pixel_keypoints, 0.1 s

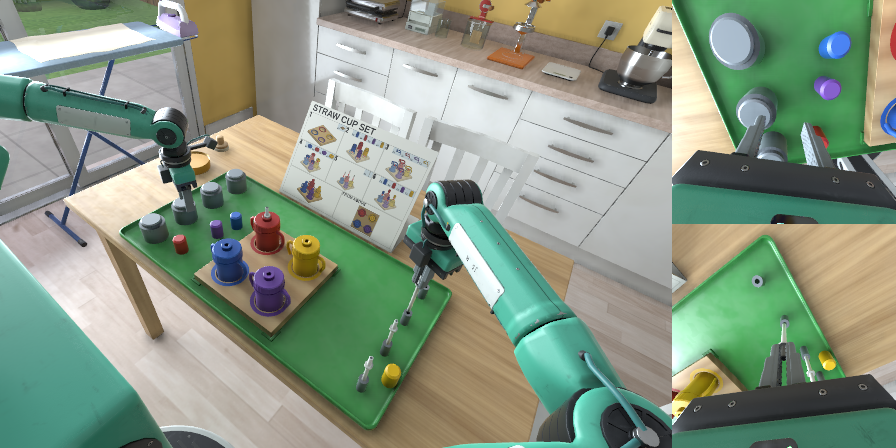R 174 115 732, -10 73 67, 55 60 -58, 7. L -393 -61 934, -10 74 67, 55 60 -58, 48. Base. Camera 721, 10 -73 -67

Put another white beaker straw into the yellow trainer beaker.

R599486457579548460585559464 L342406500 B500500500
